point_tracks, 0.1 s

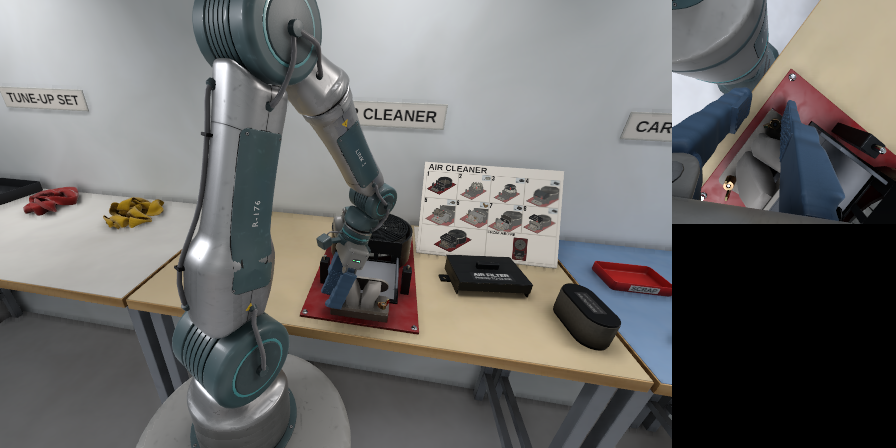R -15 157 730, -37 86 35, -19 -44 88, 40. Base. Camera 536, 2 -89 -45
0: (348.2, 247.0, 0.688)
1: (331.0, 298.0, 0.704)
2: (326.5, 281.9, 0.757)
base: (0.000, 0.000, 0.000)

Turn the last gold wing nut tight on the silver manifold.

0: (348.1, 247.1, 0.689)
1: (331.0, 298.0, 0.704)
2: (326.5, 281.9, 0.757)
